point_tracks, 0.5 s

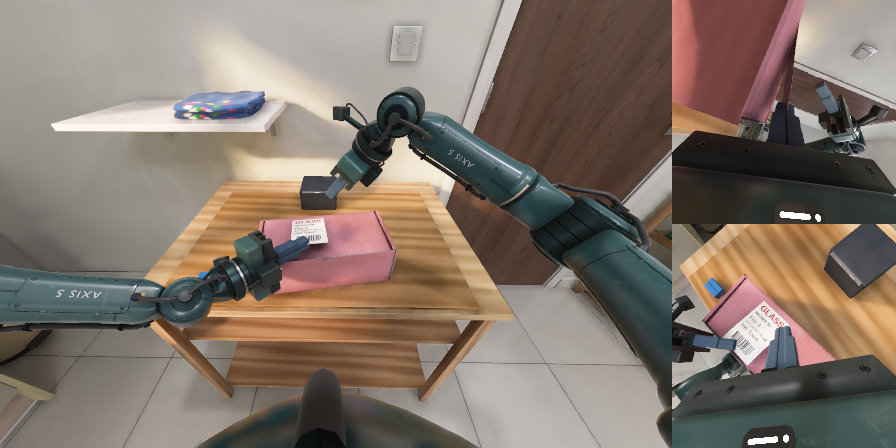R -7 -70 489, -51 48 72, 45 -56 69, 0. L -69 40 454, 70 -36 61, -1 -87 -49, 0. Base. Head -3 39. Camera 453, 0 -78 -63
0: (365.0, 152.3, 0.403)
1: (329.6, 193.0, 0.482)
2: (333.9, 188.8, 0.496)
10: (244.7, 271.9, 0.380)
11: (300.5, 238.6, 0.449)
12: (301.4, 246.9, 0.459)
base: (0.000, 0.000, 0.000)
head: (-0.049, 0.676)

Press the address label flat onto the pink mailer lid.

0: (338.6, 175.5, 0.425)
1: (308.8, 211.0, 0.504)
2: (313.4, 206.4, 0.517)
10: (245.6, 274.1, 0.385)
11: (300.8, 240.8, 0.453)
12: (301.7, 249.0, 0.463)
